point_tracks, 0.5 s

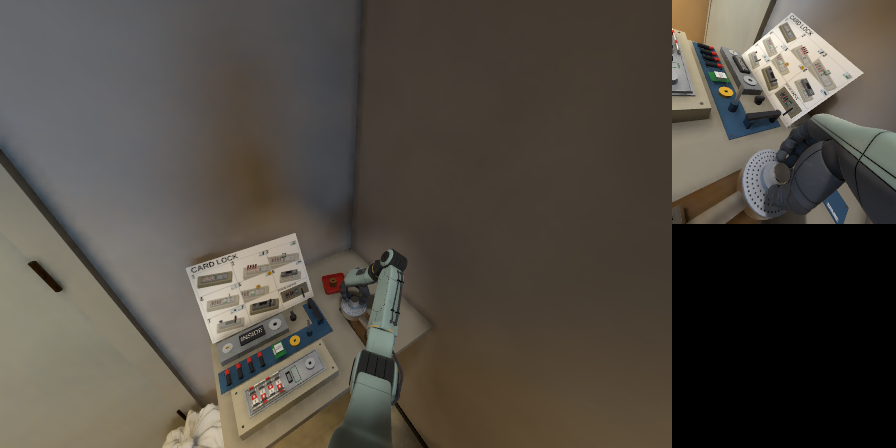R 74 301 900, 1 84 54, -90 -23 38, 38, tips 20 28 149, 31 84 150, 9 85 150, -13 48 79. Base. Camera 1711, 0 -84 -54
0: (354.7, 276.6, 0.835)
1: (360.3, 300.4, 0.889)
2: (346.9, 295.3, 0.911)
3: (0.020, 0.028, 0.149)
4: (0.031, 0.084, 0.150)
5: (0.009, 0.085, 0.150)
6: (-0.013, 0.048, 0.079)
base: (0.000, 0.000, 0.000)

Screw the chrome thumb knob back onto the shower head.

0: (355.0, 276.2, 0.834)
1: (360.9, 298.6, 0.894)
2: (346.5, 296.7, 0.902)
3: (0.020, 0.027, 0.149)
4: (0.031, 0.084, 0.151)
